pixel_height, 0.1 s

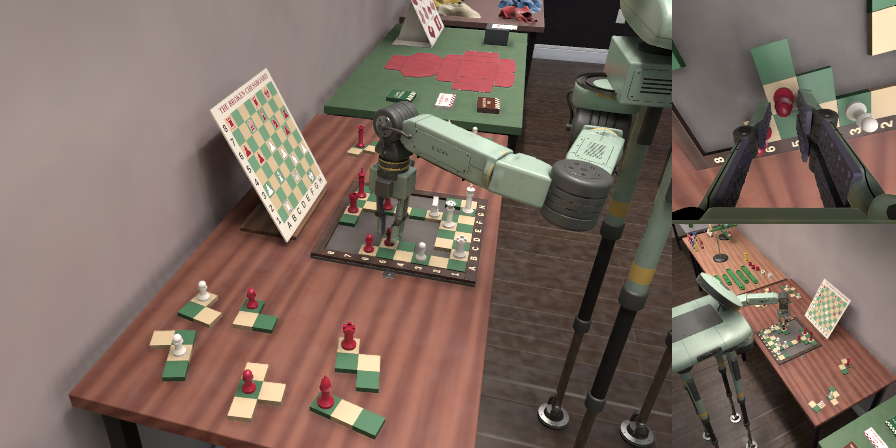R 120 671 1065, 0 100 0, 85 0 -52, 25. Base. Camera 731, 0 53 85, 100 -1 0

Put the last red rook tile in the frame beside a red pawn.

R388216093500501500500 B500500500
